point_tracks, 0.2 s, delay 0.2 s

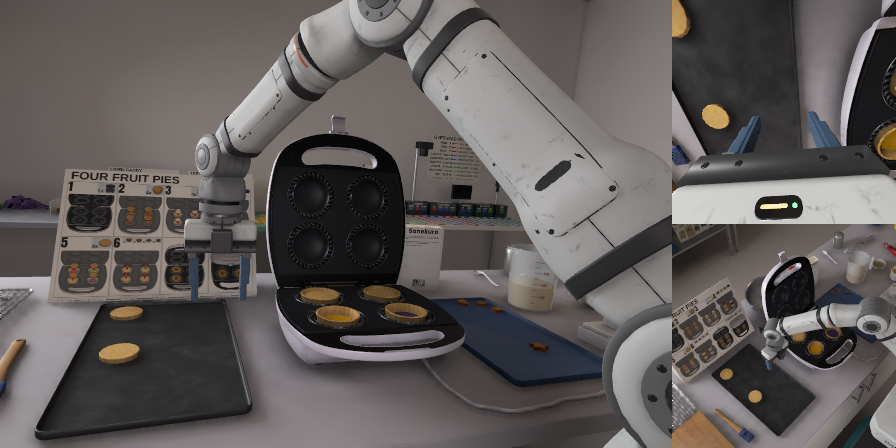R -195 115 720, -7 99 15, 95 2 30, 66. Base. Camera 327, 7 -99 -15
0: (220.3, 220.8, 0.702)
1: (190.8, 292.4, 0.707)
2: (244.2, 291.1, 0.733)
base: (0.000, 0.000, 0.000)

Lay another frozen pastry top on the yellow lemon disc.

0: (145.0, 233.2, 0.657)
1: (113.6, 309.4, 0.662)
2: (173.4, 307.6, 0.688)
